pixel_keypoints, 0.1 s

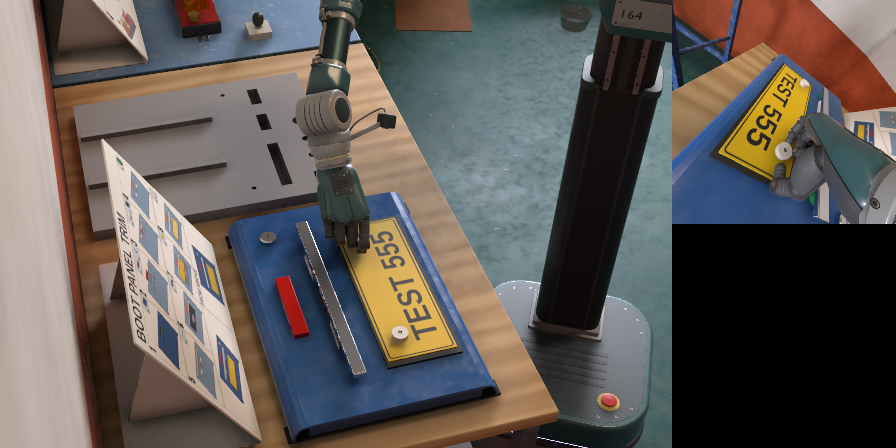R 32 28 1770, 5 73 68, 26 65 -71, 18, tips 17 23 106, 17 70 108, 7 43 74, -10 40 66, -22 39 59. Base. Camera 1271, 1 -73 -68

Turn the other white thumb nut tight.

R517445498512514498528534500i500500500m500500500r500499499l500500500 B500500500
